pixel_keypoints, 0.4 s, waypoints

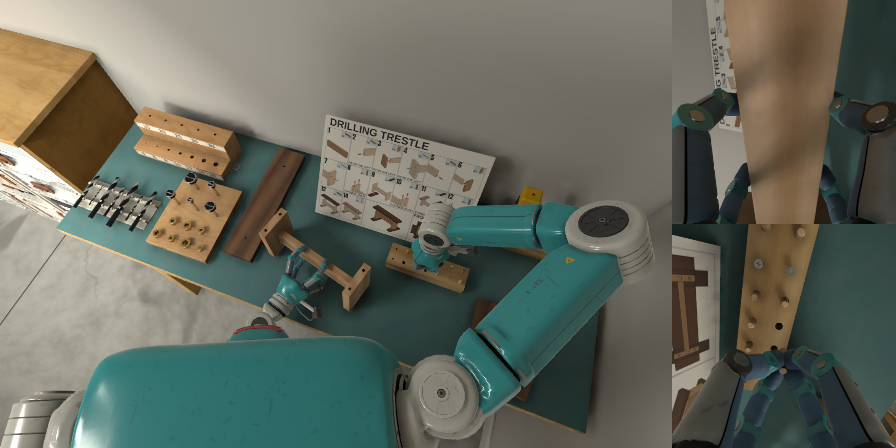R 221 97 965, 7 44 89, -82 54 -20, 1, tips 0 -8 122, 7 0 123, 0 7 123, -8 0 123. L -53 96 1014, 59 -74 33, 60 67 43, 79, tips 0 48 123, 45 0 122, 0 -45 122, -48 0 122. Base. Camera 1025, -7 -44 -90

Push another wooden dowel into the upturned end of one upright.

R588524461582551466580558465t500520486i471500475m500471476r529500476 L450608499488568496469538502t500460487i441492461m507560462r553495474 B500500500
